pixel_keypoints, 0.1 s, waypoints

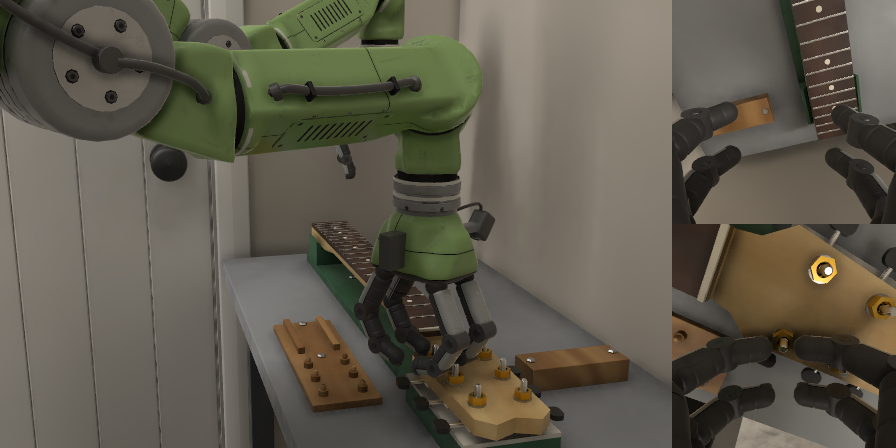R 79 131 742, 0 97 24, 68 18 -71, 13, tips 18 -15 131, 18 15 130, -18 14 131, -18 -14 130. L 62 -82 1178, 0 97 25, -100 -1 3, 66, tips 19 41 146, 18 -41 146, -18 -41 146, -18 41 146. Base. Camera 1222, 0 -97 -24

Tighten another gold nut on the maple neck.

R587523500568700502598719498t500500500i500501501m500500500r500501499 L542293500510415500571416500t500500500i500499500m500499500r500501500 B501501500
